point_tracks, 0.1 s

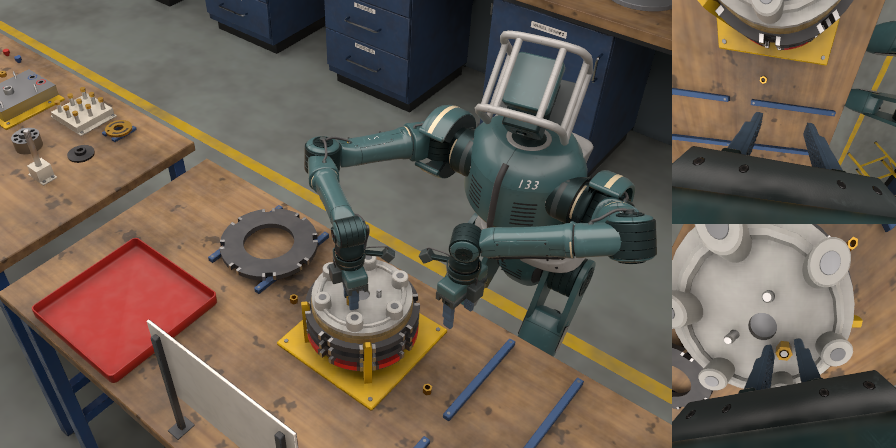R 34 170 1746, 3 73 68, 30 64 -71, 29. L 262 191 1639, 4 74 67, 72 -49 50, 58. Base. Camera 1490, -3 -74 -68
0: (348.9, 260.5, 1.665)
1: (346.7, 289.9, 1.764)
2: (353.5, 305.2, 1.729)
10: (462.0, 273.3, 1.559)
11: (469.3, 302.6, 1.658)
12: (445.9, 322.6, 1.619)
base: (0.000, 0.000, 0.000)

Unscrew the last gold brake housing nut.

0: (348.8, 260.4, 1.665)
1: (352.1, 289.6, 1.764)
2: (347.9, 305.5, 1.729)
10: (462.0, 273.3, 1.559)
11: (469.3, 302.7, 1.659)
12: (446.0, 322.6, 1.619)
